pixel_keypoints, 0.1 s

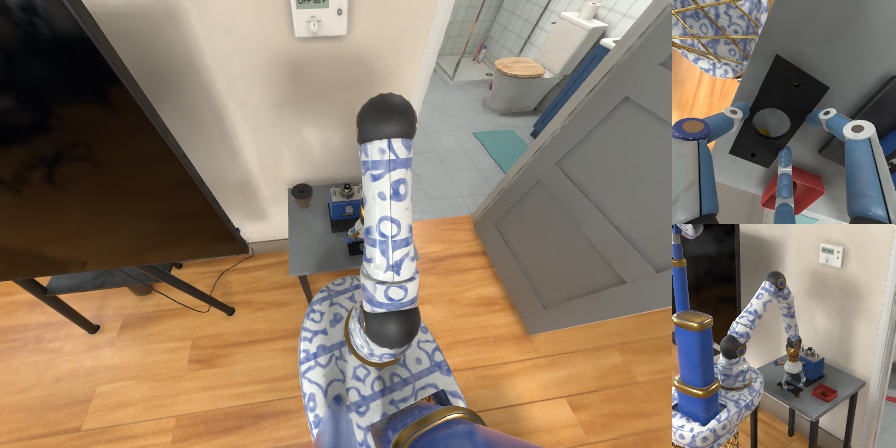R 111 73 880, 0 56 83, -14 -82 55, 64, tips 0 -51 147, 29 18 146, -29 18 146. Base. Camera 1477, 0 -56 -83

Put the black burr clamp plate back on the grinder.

R531490466529528474526506466t500512499i498492499m502491498 B500500500
